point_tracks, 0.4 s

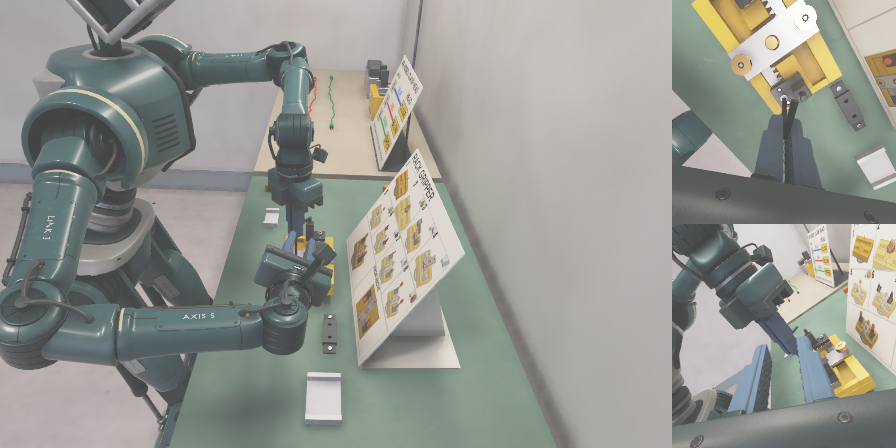R -61 32 839, 5 -50 87, 91 38 17, 24. L -81 11 979, -3 84 54, 69 41 -60, 4. Base. Camera 705, 5 -85 -53
0: (290.6, 284.6, 0.736)
1: (287.6, 237.1, 0.836)
2: (311.5, 246.8, 0.843)
10: (293.6, 175.0, 0.914)
11: (298.4, 231.3, 0.972)
12: (290.6, 226.3, 0.986)
base: (0.000, 0.000, 0.000)

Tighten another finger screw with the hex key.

0: (290.8, 284.4, 0.736)
1: (287.7, 236.9, 0.836)
2: (311.6, 246.7, 0.843)
10: (293.8, 178.7, 0.919)
11: (298.1, 234.1, 0.978)
12: (291.3, 230.0, 0.989)
